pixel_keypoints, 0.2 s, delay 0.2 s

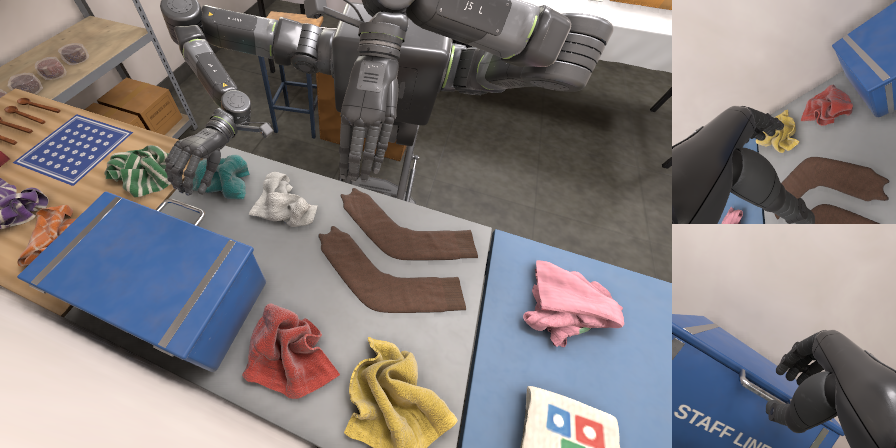R -312 -79 691, -29 94 16, -25 9 -97, 32, tips 15 23 124, 21 70 126, 4 71 125, -12 71 122, -28 73 109. L 33 -130 529, 1 54 84, 25 -81 53, 96, tips 15 12 123, 21 -106 124, 4 -106 125, -13 -107 122, -28 -104 102. Base. Camera 1514, 0 -54 -84

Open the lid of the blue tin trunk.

R369381506364461501350461511t500500500r500500500l500500500 L523286500525351500511421500 B500500500
